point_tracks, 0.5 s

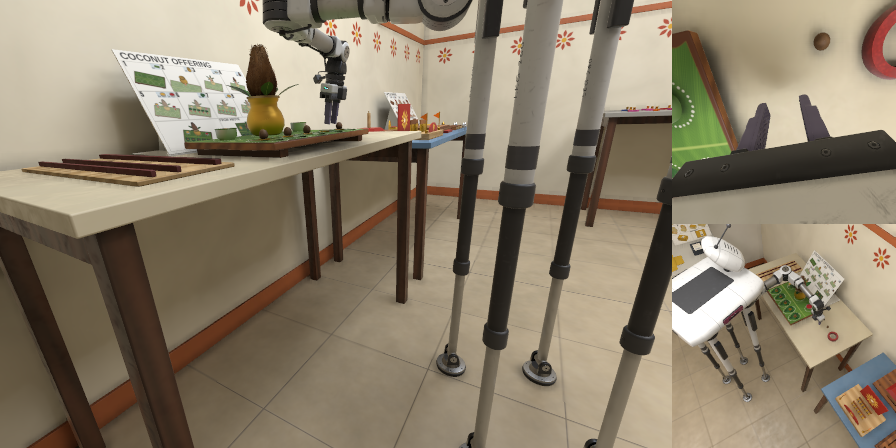R -19 -377 1163, -11 91 40, 47 -30 83, 38. Base. Camera 866, -5 -94 -33
0: (333.4, 83.7, 1.116)
1: (325.8, 119.7, 1.139)
2: (333.5, 119.2, 1.187)
base: (0.000, 0.000, 0.000)

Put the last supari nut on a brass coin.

0: (327.4, 91.9, 1.195)
1: (321.5, 125.6, 1.218)
2: (329.5, 124.9, 1.264)
